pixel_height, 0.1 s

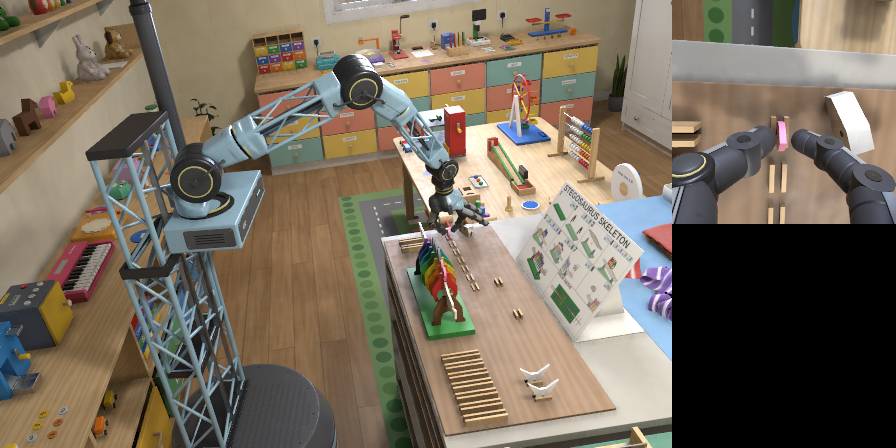R 277 1020 1717, 9 97 22, 99 -11 8, 13, tips 0 -20 176, 30 124 157, 0 17 178, -30 125 157. Camera 1071, -6 48 87, 99 12 0

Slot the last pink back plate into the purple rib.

R448227051500500500491t500505500i500500500m500495500r500499501
